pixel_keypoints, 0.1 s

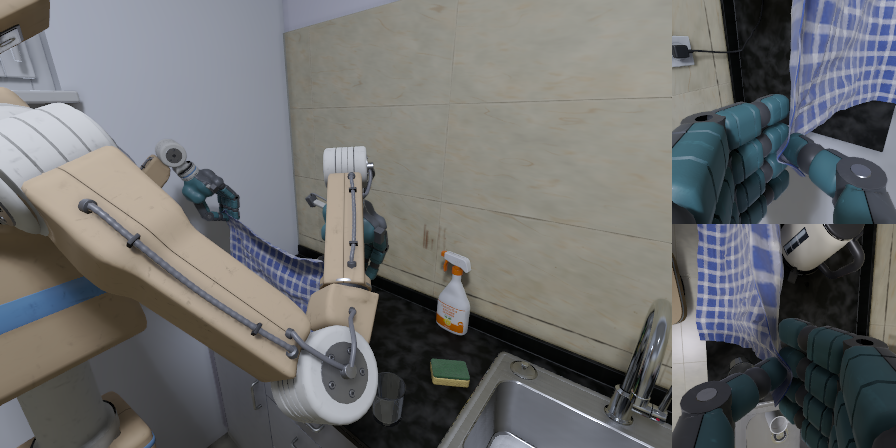R 41 92 742, 9 71 70, 64 -58 51, 0, tips 0 -11 179, 43 6 183, 14 6 183, -14 6 183, -43 6 183. L -382 -38 1121, 38 64 67, -56 73 -38, 0, tips 0 12 180, 43 -6 184, 14 -6 184, -14 -6 184, -43 -6 184. Camera 1515, -3 -94 -34

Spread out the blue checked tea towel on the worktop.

R517513526518571521522562521t500524487i500489494m500489494r500489494l500489494 L372453517392492514396486514t500473486i500512494m500512494r500512494l500512494
